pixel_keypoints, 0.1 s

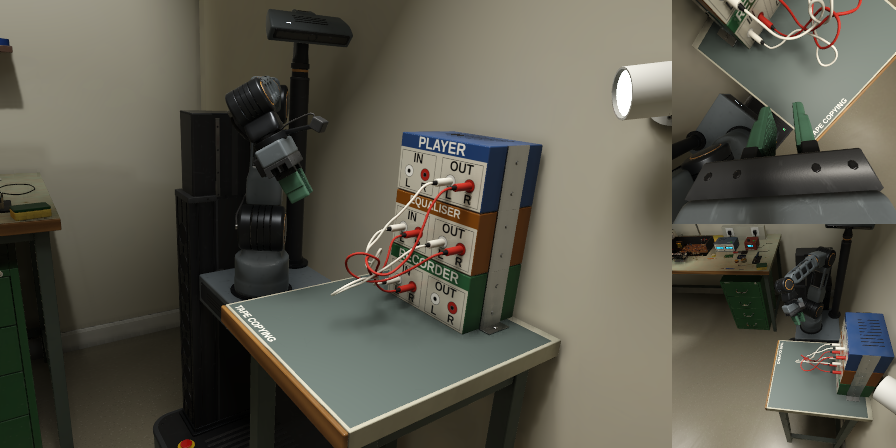R -69 -61 917, 47 87 17, -13 26 -96, 24. Base. Camera 431, 6 -96 -28

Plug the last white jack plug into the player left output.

R430369502463450501459457501 B500500500
